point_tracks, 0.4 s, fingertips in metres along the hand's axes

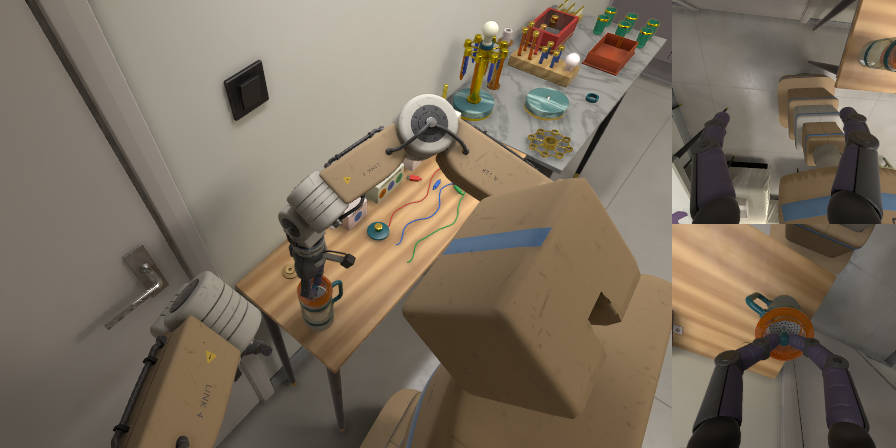R -44 129 952, 4 61 79, -32 76 -57, 8, tips 0 -12 145, 0 12 146. L -156 256 708, 5 61 79, 56 -67 49, 126, tips 0 75 146, 0 -74 147. Base. Camera 985, -5 -61 -79
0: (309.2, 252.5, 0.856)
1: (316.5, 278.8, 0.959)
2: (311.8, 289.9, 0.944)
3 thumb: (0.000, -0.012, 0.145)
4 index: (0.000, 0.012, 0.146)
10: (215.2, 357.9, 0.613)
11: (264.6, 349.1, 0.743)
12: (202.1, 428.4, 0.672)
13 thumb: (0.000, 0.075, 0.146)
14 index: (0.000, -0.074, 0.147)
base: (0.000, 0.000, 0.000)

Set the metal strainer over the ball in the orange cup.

0: (309.2, 252.5, 0.856)
1: (317.0, 277.5, 0.961)
2: (311.2, 291.3, 0.941)
3 thumb: (0.000, -0.015, 0.145)
4 index: (0.000, 0.016, 0.146)
10: (215.3, 357.9, 0.613)
11: (264.6, 349.1, 0.743)
12: (202.1, 428.4, 0.672)
